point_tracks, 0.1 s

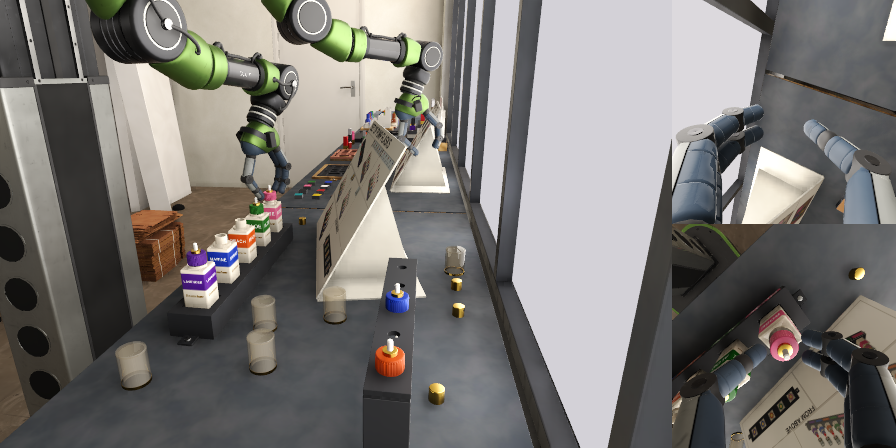R -149 -77 1017, 11 91 40, 67 -37 64, 34, tips 0 -26 146, 12 25 146, -12 25 147. L 243 -211 1244, 36 91 23, -93 34 12, 40, tips 0 29 146, 12 -28 147, -12 -28 147. Base. Camera 377, -2 -95 -32
0: (258.3, 135.8, 0.969)
1: (258.7, 192.7, 0.999)
2: (277.3, 184.9, 1.034)
3: (0.000, -0.026, 0.146)
4: (0.012, 0.025, 0.146)
5: (-0.012, 0.025, 0.147)
10: (409.9, 103.2, 1.217)
11: (413.5, 149.5, 1.247)
12: (434.4, 141.6, 1.240)
13: (0.000, 0.029, 0.146)
14: (0.012, -0.028, 0.147)
15: (-0.012, -0.028, 0.147)
base: (0.000, 0.000, 0.000)

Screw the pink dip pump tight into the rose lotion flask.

0: (262.2, 135.7, 0.965)
1: (265.4, 193.2, 0.991)
2: (270.6, 184.4, 1.040)
5: (-0.012, 0.024, 0.146)
10: (409.9, 103.1, 1.217)
11: (413.4, 149.5, 1.247)
12: (434.5, 141.6, 1.240)
13: (0.000, 0.029, 0.145)
14: (0.012, -0.029, 0.147)
